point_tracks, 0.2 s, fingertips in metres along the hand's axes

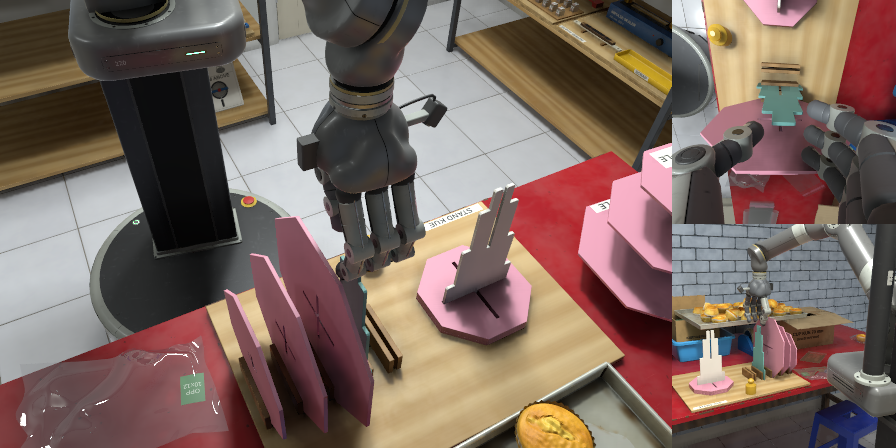R 22 13 681, -1 72 69, 45 62 -64, 45, tips 0 -35 176, 30 33 178, 0 33 178, -30 33 178. Camera 789, 0 -68 -74
0: (357.7, 149.5, 0.599)
1: (341.1, 216.8, 0.702)
2: (367.9, 252.6, 0.660)
3 thumb: (0.000, -0.035, 0.176)
4 index: (0.030, 0.033, 0.178)
5 middle: (0.000, 0.033, 0.178)
6 ring: (-0.030, 0.033, 0.178)

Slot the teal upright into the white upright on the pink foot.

0: (357.3, 150.0, 0.599)
1: (340.7, 217.2, 0.703)
2: (367.7, 253.1, 0.661)
3 thumb: (0.000, -0.036, 0.176)
5 middle: (0.000, 0.034, 0.178)
